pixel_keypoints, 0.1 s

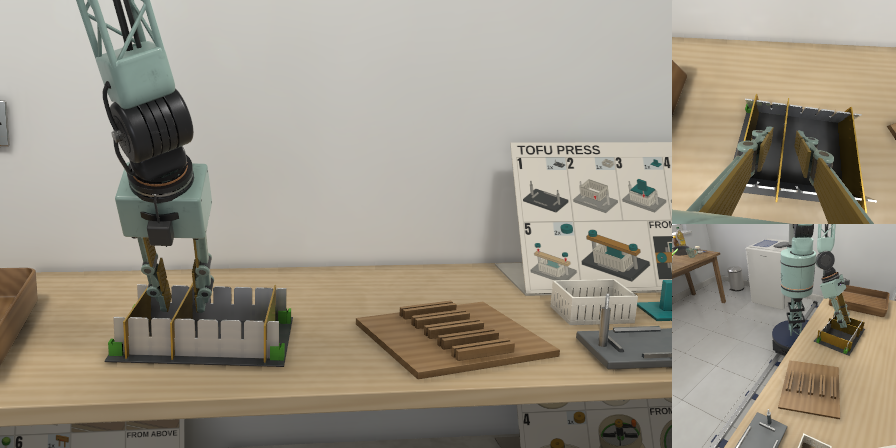R -243 112 1385, 0 72 69, 100 2 -2, 45. Base. Camera 553, 2 -96 -26

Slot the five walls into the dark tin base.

R335484491312565491377567491 B500500500
